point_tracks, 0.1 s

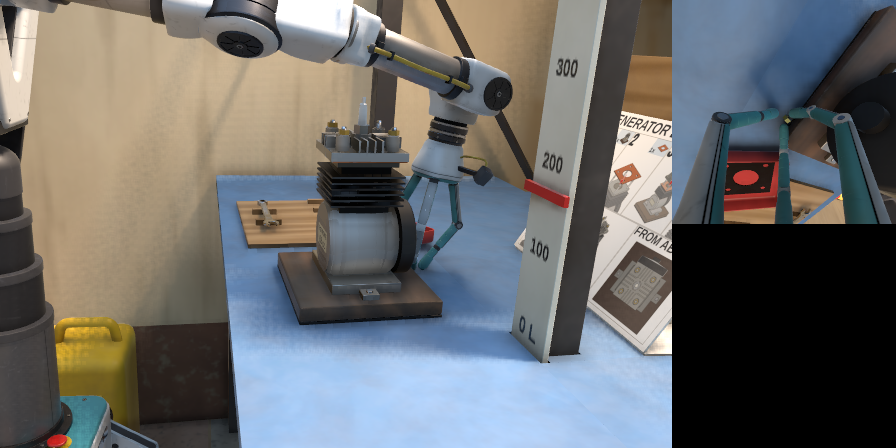R 128 62 1020, -22 95 24, -94 -13 -32, 19, tips 0 -16 199, 13 8 199, -14 8 200. Camera 1121, 5 -96 -29
0: (430.9, 191.1, 0.991)
1: (423.1, 262.0, 1.026)
2: (401.7, 259.4, 1.013)
3: (0.000, -0.016, 0.199)
4: (0.013, 0.008, 0.199)
5: (-0.014, 0.008, 0.200)

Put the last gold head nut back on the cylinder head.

0: (430.9, 191.5, 0.990)
1: (422.7, 262.4, 1.026)
2: (402.2, 259.9, 1.013)
3: (0.000, -0.014, 0.199)
4: (0.012, 0.007, 0.199)
5: (-0.012, 0.007, 0.199)
